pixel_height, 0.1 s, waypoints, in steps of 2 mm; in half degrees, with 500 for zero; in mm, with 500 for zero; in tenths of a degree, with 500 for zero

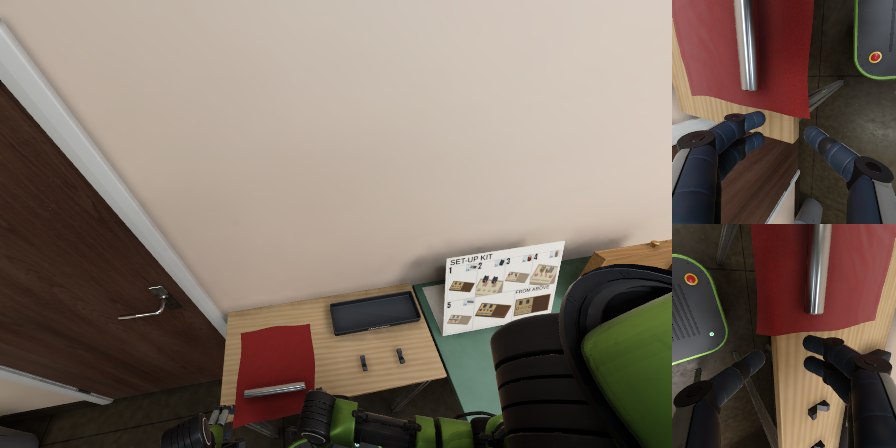R -51 921 126, -13 87 48, -21 -50 84, 37, tips 0 -28 145, 12 27 147, -12 27 147. L -296 920 87, -2 87 50, 4 50 -87, 38, tips 0 29 146, 12 -27 147, -12 -27 147. Base. Camera 1828, 0 75 66, 100 0 0

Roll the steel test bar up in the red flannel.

R315408450506500501499t500500500i500499500m500500500 L229423450506500500501t500500500i500500500m500500500 B500500500
